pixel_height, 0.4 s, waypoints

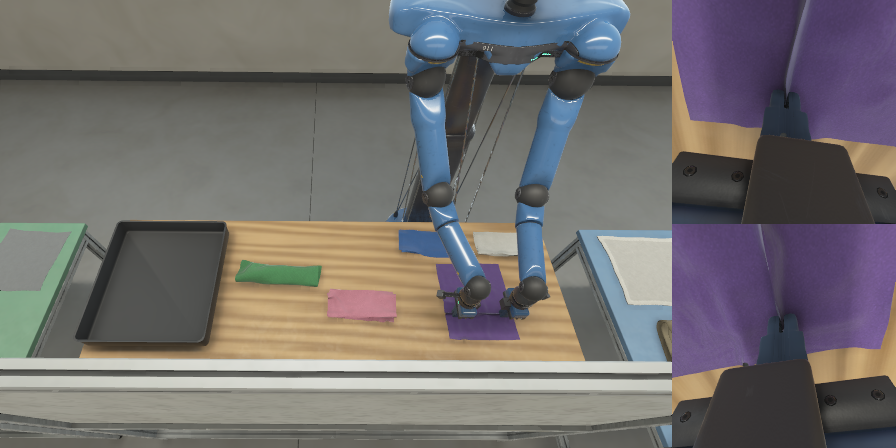R 440 1264 434, 0 100 -1, 0 -1 -100, 2. L 611 1265 434, 0 100 0, 0 0 100, 2. Base. Camera 1278, 1 84 54, 100 -1 0

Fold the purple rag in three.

R455311014499501500502 L503311013499500500498 B500500500
